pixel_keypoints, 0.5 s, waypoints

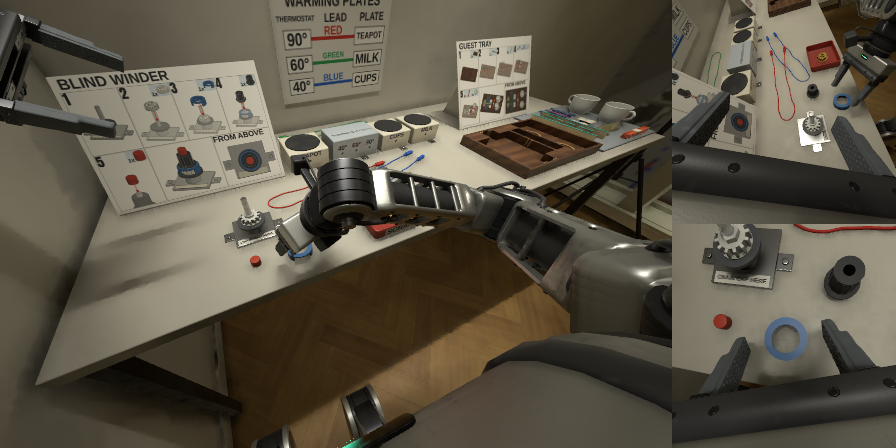R -71 26 439, -39 30 87, 71 -51 49, 78. L -305 -176 299, 78 4 63, 21 92 -32, 110. Camera 1234, 0 -70 -71

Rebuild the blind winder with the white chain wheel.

R481507576 L121229500
